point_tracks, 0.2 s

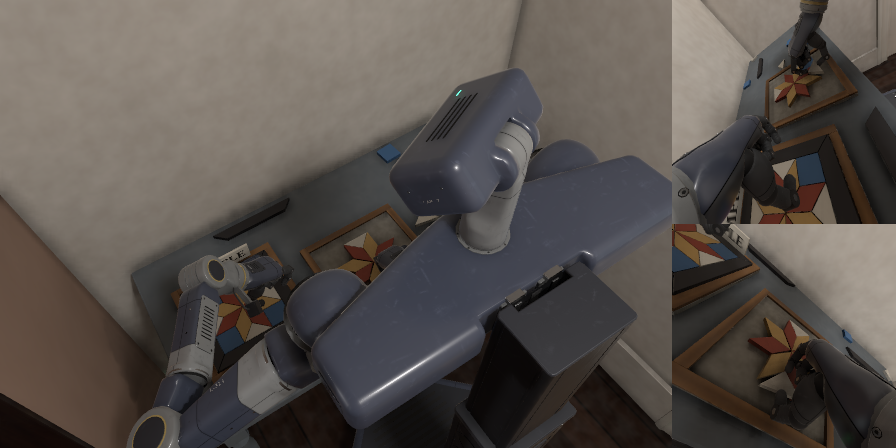R 128 136 1260, 7 59 80, -52 -66 53, 16, tips 17 25 107, 17 68 108, 6 45 65, -10 43 57, -22 41 52. L -139 157 1198, 8 59 81, -69 62 -38, 33, tips 16 -14 108, 16 -80 110, 6 -43 74, -10 -40 66, -22 -39 59. Base. Camera 1133, -8 -59 -81
0: (390.4, 253.4, 1.163)
1: (394.4, 287.0, 1.250)
2: (385.4, 275.8, 1.269)
3: (0.017, 0.025, 0.107)
4: (0.017, 0.068, 0.108)
5: (0.006, 0.045, 0.065)
6: (-0.010, 0.043, 0.057)
7: (-0.022, 0.041, 0.052)
10: (262.0, 265.5, 1.101)
11: (263.6, 301.8, 1.188)
12: (281.0, 285.8, 1.208)
13: (0.016, -0.014, 0.108)
14: (0.016, -0.080, 0.110)
15: (0.006, -0.043, 0.074)
16: (-0.010, -0.040, 0.066)
17: (-0.022, -0.039, 0.059)
base: (0.000, 0.000, 0.000)

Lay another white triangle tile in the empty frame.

0: (394.2, 252.2, 1.167)
1: (392.7, 285.1, 1.256)
2: (388.3, 278.0, 1.268)
3: (0.017, 0.029, 0.105)
4: (0.018, 0.064, 0.106)
7: (-0.021, 0.042, 0.052)
13: (0.015, -0.014, 0.108)
15: (0.006, -0.044, 0.074)
17: (-0.021, -0.039, 0.059)
